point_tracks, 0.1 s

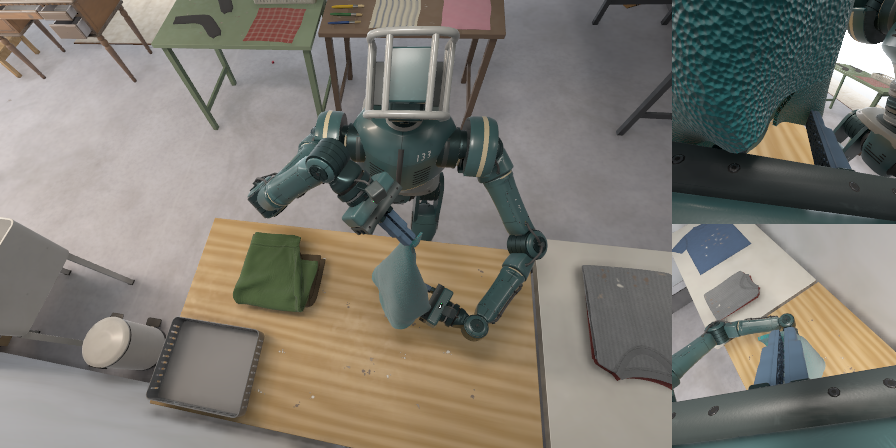R 134 25 643, 71 64 29, -57 76 -30, 4. L 205 189 991, -82 -45 36, 56 -77 31, 51. Base. Camera 2035, -11 -43 -90
0: (361.9, 193.8, 0.608)
1: (408.3, 231.1, 0.646)
2: (402.0, 240.8, 0.639)
10: (443.0, 309.6, 0.948)
11: (410.8, 277.5, 1.002)
12: (398.8, 297.5, 0.980)
base: (0.000, 0.000, 0.000)

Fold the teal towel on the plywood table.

0: (361.8, 193.8, 0.608)
1: (408.1, 231.3, 0.646)
2: (402.1, 240.5, 0.639)
10: (443.1, 309.6, 0.947)
11: (410.9, 277.6, 1.002)
12: (398.9, 297.6, 0.980)
